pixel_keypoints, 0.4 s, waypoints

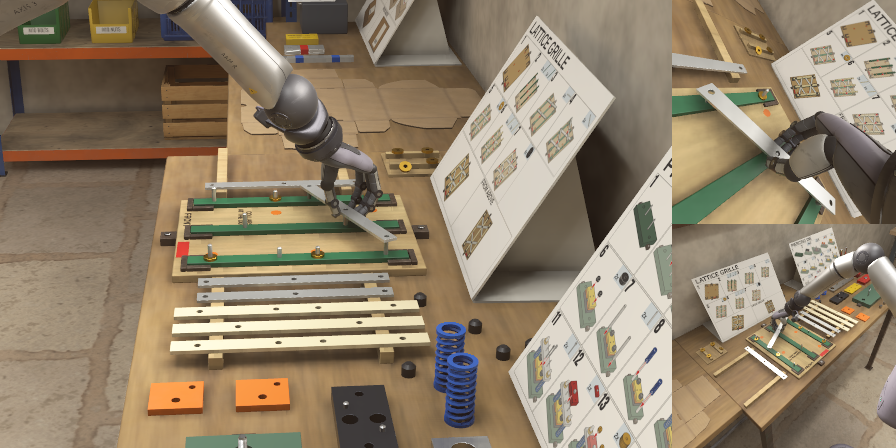R 13 -23 1514, -5 89 46, 88 -19 44, 15, tips 12 25 104, 18 52 105, 3 53 105, -11 53 102. Base. Camera 628, 1 -92 -40

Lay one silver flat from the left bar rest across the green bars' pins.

R513363501502483504514478499t500518494i499490497m501494497r500498499 B500500500
